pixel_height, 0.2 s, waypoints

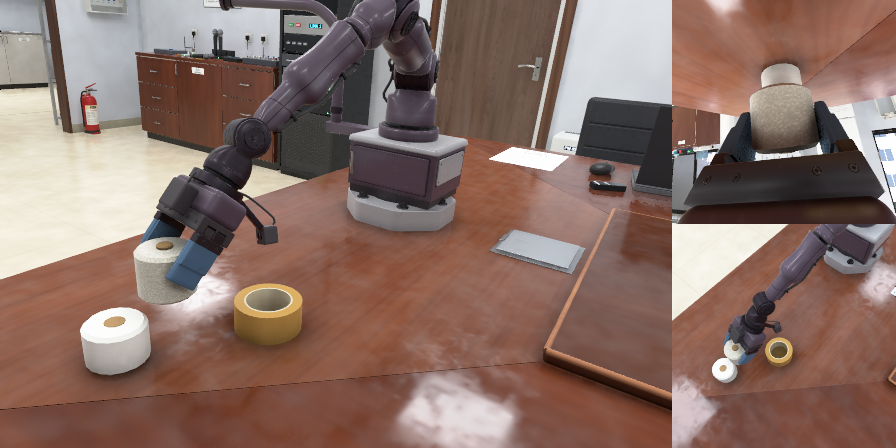R -186 269 528, -45 77 -46, 71 -1 -70, 69. Camera 374, 2 36 93, 100 -6 0

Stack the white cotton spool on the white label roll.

R149267106500499501490
